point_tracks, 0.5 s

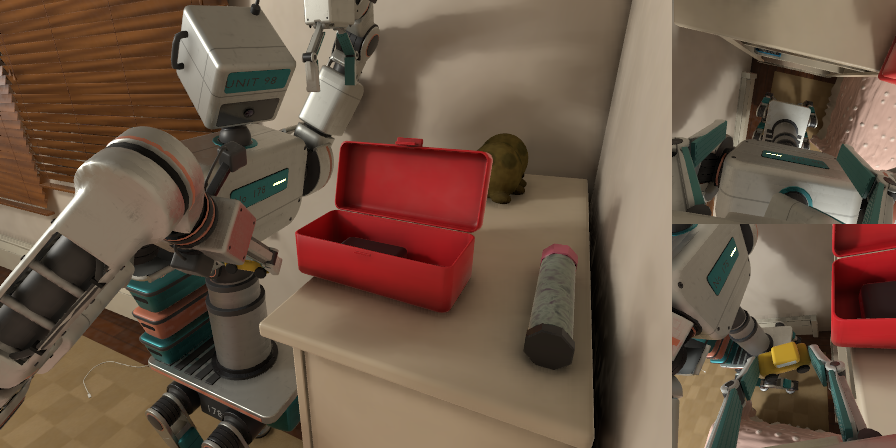R -130 51 593, 13 32 94, 97 16 -19, 70. L -5 -281 845, 5 92 38, -49 36 -80, 144. Camera 635, -5 -92 -38
0: (211.8, 234.0, 0.480)
1: (217.9, 252.9, 0.601)
2: (275.2, 263.8, 0.584)
10: (329.7, 23.6, 0.799)
11: (311.6, 91.6, 0.779)
12: (350.6, 84.4, 0.910)

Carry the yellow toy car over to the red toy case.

0: (253.7, 239.7, 0.374)
1: (265.5, 262.5, 0.496)
2: (328.5, 271.4, 0.473)
10: (329.8, 23.5, 0.799)
11: (311.6, 91.5, 0.779)
12: (350.6, 84.3, 0.910)
